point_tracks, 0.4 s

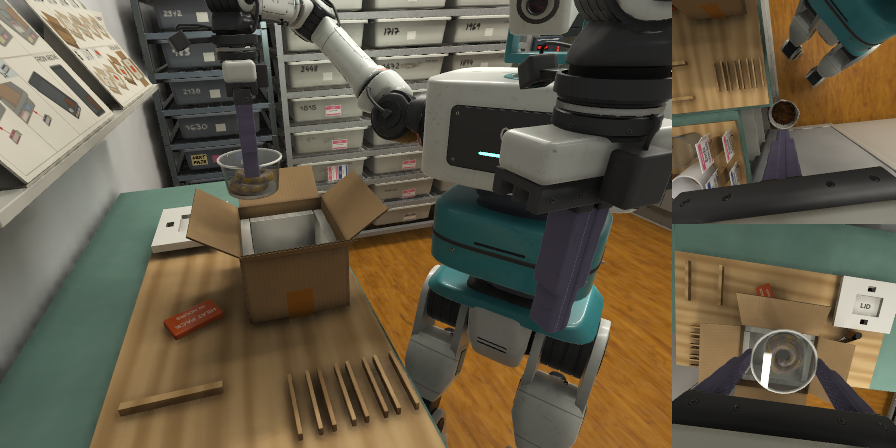R -154 -116 697, 2 89 45, -24 -44 87, 111. L 191 79 347, 3 89 45, 96 -16 25, 0. Base. Camera 488, -3 -89 -45
0: (240.2, 88.1, 0.642)
1: (251.3, 169.9, 0.640)
2: (247.4, 148.4, 0.754)
10: (583.6, 186.5, 0.293)
11: (558.0, 309.4, 0.350)
12: (539.6, 314.3, 0.345)
base: (0.000, 0.000, 0.000)

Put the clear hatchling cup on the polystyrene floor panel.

0: (271.7, 88.4, 0.643)
1: (283.3, 169.4, 0.643)
2: (275.0, 149.1, 0.752)
10: (584.0, 186.7, 0.293)
11: (558.3, 309.6, 0.350)
12: (539.9, 314.4, 0.345)
